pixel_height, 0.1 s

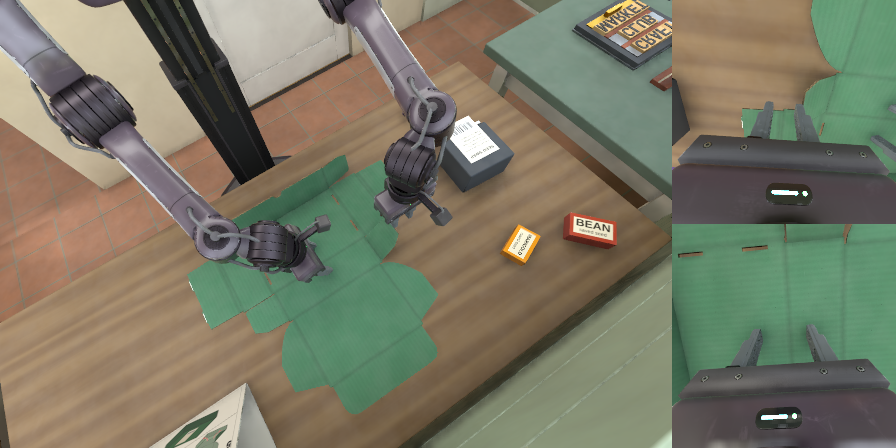R -107 714 239, 29 94 18, 54 0 -84, 60. L 78 668 312, 1 100 1, -85 1 -53, 28. Base. Camera 732, -9 91 41, 100 9 0

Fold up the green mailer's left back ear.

R317258002500500500501 L387222077499501501502 B500500499
